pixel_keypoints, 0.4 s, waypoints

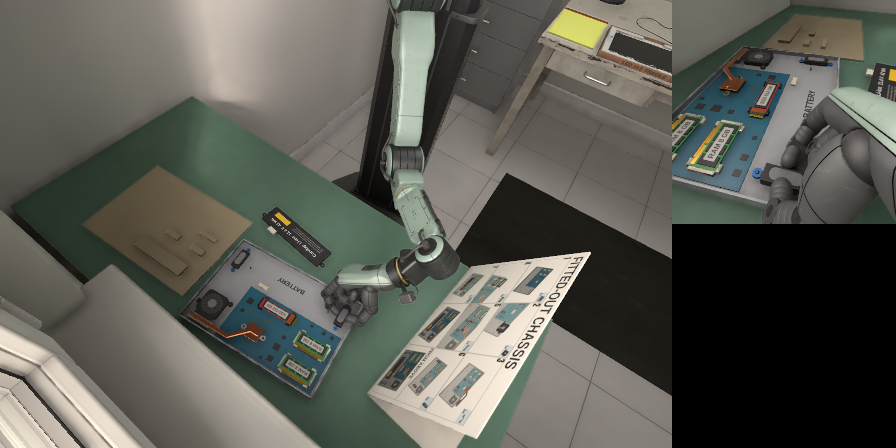R 11 211 858, -33 85 40, -84 -46 28, 6, tips 23 38 129, 24 72 131, 8 54 76, -13 51 67. Base. Camera 836, 7 -56 -82

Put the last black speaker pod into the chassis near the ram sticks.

R523574502510644500498632502t500499500i500501500m500499501r500499501 B500500500
